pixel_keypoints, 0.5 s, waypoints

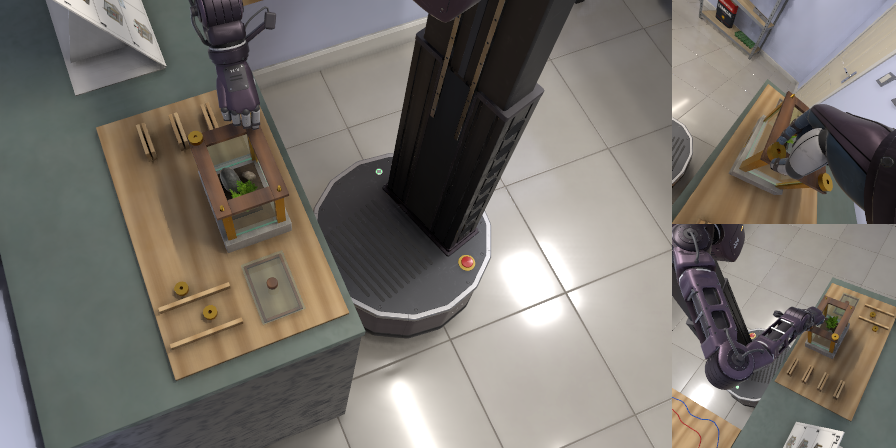R -147 -182 1208, -2 41 91, 26 88 -39, 10, tips 9 23 105, 15 53 106, 6 37 60, -8 35 54, -18 33 49. Base. Camera 2066, 2 -42 -91

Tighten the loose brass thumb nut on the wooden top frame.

R407278500412326501417355498t500494500i500506500m500500499r500500500l500500500 B500500500
